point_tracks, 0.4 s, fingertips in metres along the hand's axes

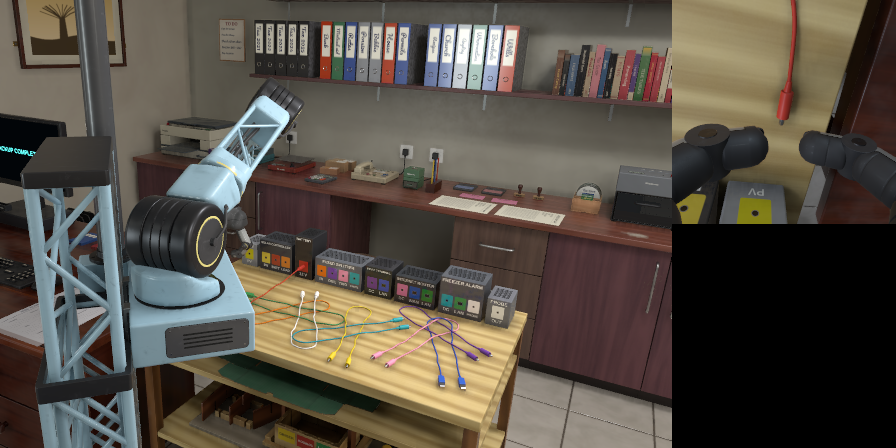R -361 103 1880, -11 94 33, -94 -21 28, 20, tips 0 -23 157, 30 124 157, 0 20 160, -30 124 157. Base. Camera 1565, 4 -95 -31
0: (228.7, 220.0, 1.840)
1: (232.3, 255.0, 1.874)
2: (221.9, 252.4, 1.885)
3 thumb: (0.000, -0.023, 0.157)
4 index: (0.030, 0.124, 0.157)
5 middle: (0.000, 0.020, 0.160)
6 ring: (-0.030, 0.124, 0.157)
base: (0.000, 0.000, 0.000)

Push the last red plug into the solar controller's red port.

0: (226.0, 223.9, 1.846)
1: (229.4, 258.7, 1.881)
2: (218.9, 256.0, 1.892)
3 thumb: (0.000, -0.023, 0.158)
4 index: (0.030, 0.125, 0.157)
6 ring: (-0.030, 0.125, 0.157)
